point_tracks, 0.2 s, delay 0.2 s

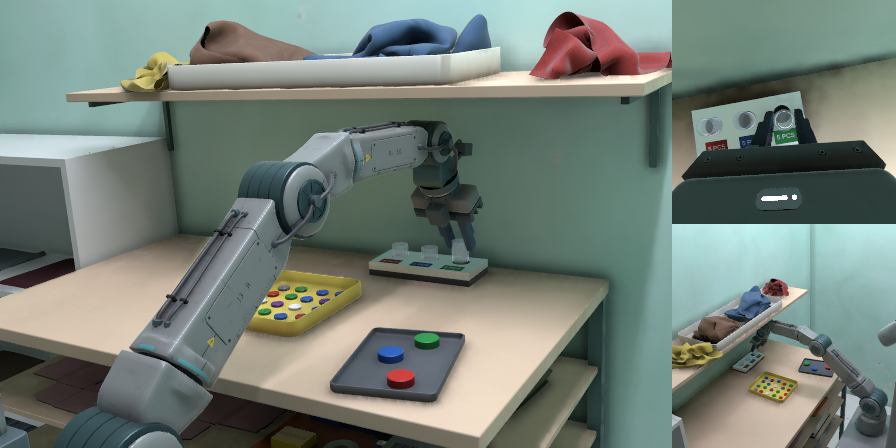R 223 31 1417, 34 74 58, 79 10 -60, 29. Base. Camera 451, -6 -97 -24
0: (441.4, 189.5, 1.347)
1: (447.2, 238.9, 1.432)
2: (471.5, 242.1, 1.402)
base: (0.000, 0.000, 0.000)

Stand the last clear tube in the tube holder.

0: (442.5, 189.7, 1.357)
1: (448.5, 238.2, 1.442)
2: (472.0, 241.1, 1.414)
